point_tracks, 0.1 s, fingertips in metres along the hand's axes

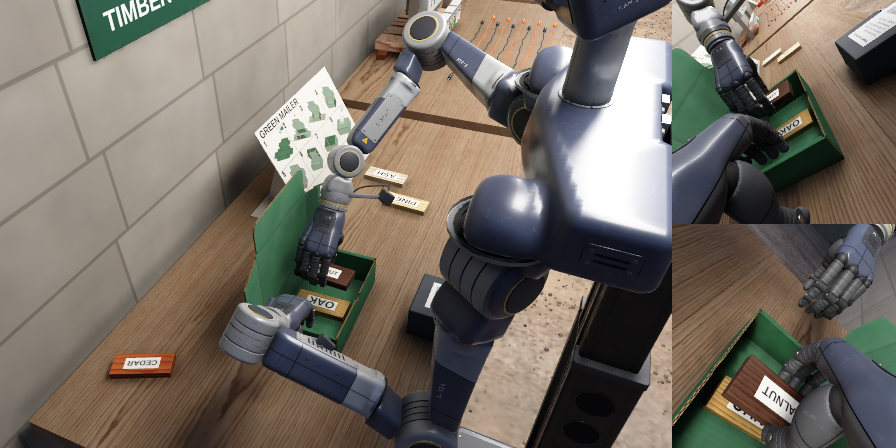R -22 101 1156, -7 76 65, -35 59 -73, 45, tips 14 14 124, 21 75 125, 4 74 126, -13 74 121, -28 70 109. L -66 210 998, 5 66 75, -27 73 -62, 63, tips 15 -8 124, 21 -85 125, 4 -86 125, -13 -86 122, -28 -88 110. Base. Camera 1767, -1 -78 -63
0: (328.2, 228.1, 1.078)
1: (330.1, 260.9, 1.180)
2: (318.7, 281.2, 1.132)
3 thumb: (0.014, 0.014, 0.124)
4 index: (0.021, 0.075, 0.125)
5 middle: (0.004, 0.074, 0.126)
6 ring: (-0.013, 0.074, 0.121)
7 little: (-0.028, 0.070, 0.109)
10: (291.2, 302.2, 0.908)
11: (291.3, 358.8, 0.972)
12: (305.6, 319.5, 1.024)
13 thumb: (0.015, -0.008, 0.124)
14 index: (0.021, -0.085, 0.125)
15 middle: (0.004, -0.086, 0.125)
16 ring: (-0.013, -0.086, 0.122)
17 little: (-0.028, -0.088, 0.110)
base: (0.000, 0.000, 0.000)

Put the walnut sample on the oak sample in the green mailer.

0: (324.4, 243.7, 1.096)
1: (325.1, 276.9, 1.192)
2: (316.1, 292.8, 1.156)
3 thumb: (0.012, 0.029, 0.122)
4 index: (0.021, 0.073, 0.125)
5 middle: (0.005, 0.064, 0.123)
6 ring: (-0.013, 0.071, 0.121)
7 little: (-0.028, 0.071, 0.109)
10: (291.2, 302.4, 0.908)
11: (291.2, 359.0, 0.972)
12: (305.6, 319.6, 1.024)
14 index: (0.021, -0.086, 0.125)
